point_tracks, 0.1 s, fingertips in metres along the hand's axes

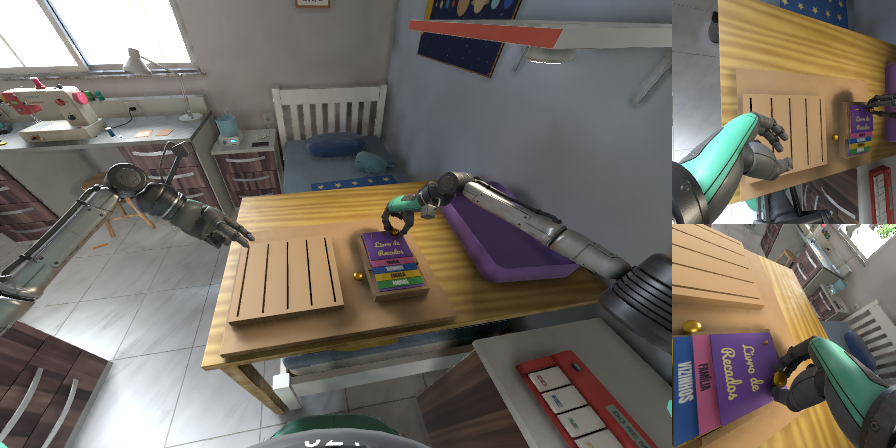R 176 19 669, 1 74 68, -80 -40 44, 19, tips 14 27 125, 24 62 125, 6 62 125, -10 41 66, -22 40 59. L -206 34 501, 82 57 5, 11 -7 -99, 21, tips 11 -37 124, 21 -80 125, 4 -67 125, -10 -40 66, -22 -39 59. Base. Head -2 41. Camera 556, 0 -73 -69
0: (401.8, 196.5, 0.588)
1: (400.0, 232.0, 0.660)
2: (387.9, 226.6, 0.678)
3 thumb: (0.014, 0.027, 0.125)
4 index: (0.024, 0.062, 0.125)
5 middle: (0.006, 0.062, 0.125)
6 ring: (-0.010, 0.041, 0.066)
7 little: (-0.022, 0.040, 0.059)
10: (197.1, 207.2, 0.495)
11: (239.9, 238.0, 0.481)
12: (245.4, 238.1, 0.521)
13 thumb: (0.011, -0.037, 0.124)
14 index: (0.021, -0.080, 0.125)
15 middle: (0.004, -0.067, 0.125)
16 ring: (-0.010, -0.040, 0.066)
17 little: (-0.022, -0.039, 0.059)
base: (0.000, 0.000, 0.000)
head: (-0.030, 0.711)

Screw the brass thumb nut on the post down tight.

0: (401.4, 197.4, 0.586)
1: (396.0, 232.4, 0.660)
2: (390.7, 227.7, 0.675)
3 thumb: (0.016, 0.042, 0.121)
4 index: (0.023, 0.055, 0.124)
5 middle: (0.006, 0.056, 0.123)
6 ring: (-0.010, 0.041, 0.063)
7 little: (-0.021, 0.040, 0.056)
10: (196.9, 207.1, 0.495)
11: (239.7, 237.9, 0.481)
12: (245.1, 238.1, 0.522)
14 index: (0.020, -0.080, 0.125)
17 little: (-0.021, -0.039, 0.060)
